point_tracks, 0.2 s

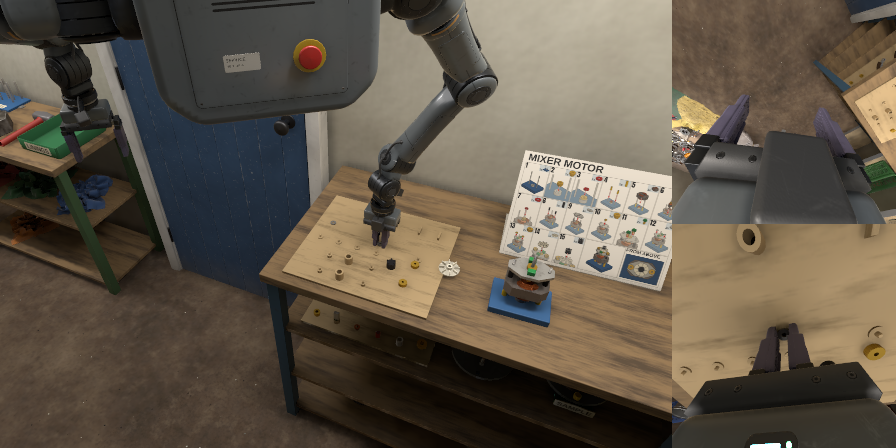R 131 52 1423, 1 75 66, 91 26 -31, 16. L -555 -170 1139, 1 75 66, 98 -15 16, 94. Base. Camera 995, -1 -75 -66
0: (381.5, 209.3, 1.344)
1: (373.7, 239.0, 1.429)
2: (385.1, 242.3, 1.417)
10: (82.9, 105.0, 1.060)
11: (126.1, 148.3, 1.148)
12: (75.6, 154.5, 1.130)
base: (0.000, 0.000, 0.000)

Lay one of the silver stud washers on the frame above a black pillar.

0: (382.0, 205.8, 1.335)
1: (374.9, 236.0, 1.419)
2: (384.8, 238.9, 1.409)
10: (82.8, 104.9, 1.061)
11: (126.0, 148.1, 1.148)
12: (75.5, 154.4, 1.130)
